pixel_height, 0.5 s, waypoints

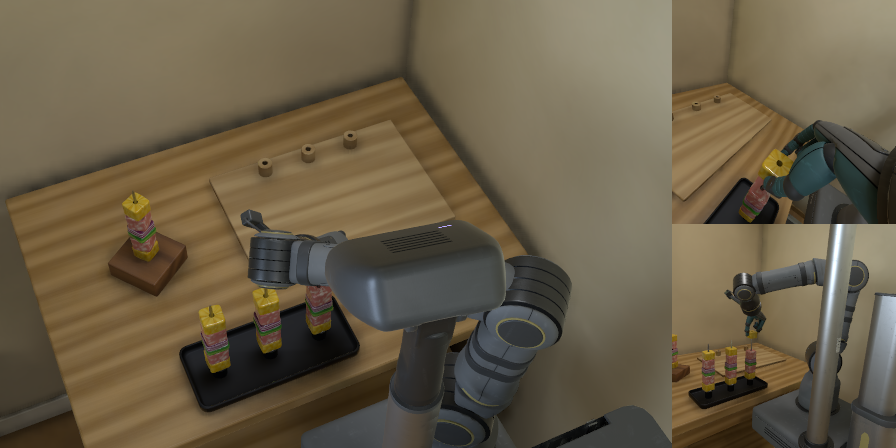R -2 1154 838, -17 93 33, 88 0 47, 17, tips 13 19 104, 13 60 105, 6 37 53. Base. Camera 1368, 1 79 62, 100 -2 0

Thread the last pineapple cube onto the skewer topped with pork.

R319276170500500500485t501507499i501492499m500500500
